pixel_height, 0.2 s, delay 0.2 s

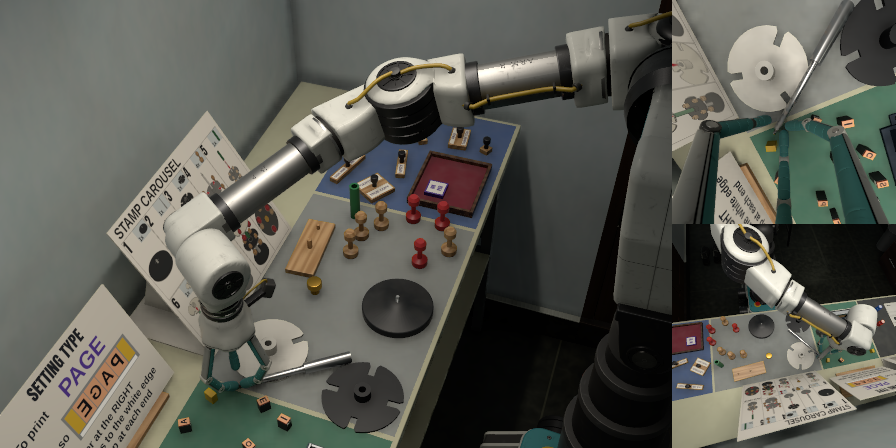R -202 1107 780, -2 100 8, 24 8 -97, 18, tips 0 -29 199, 7 4 200, -7 4 199. Base. Camera 1140, -3 70 71, 100 4 0

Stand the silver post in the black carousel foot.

R238384026500498500501t500500500i500500500m500499500
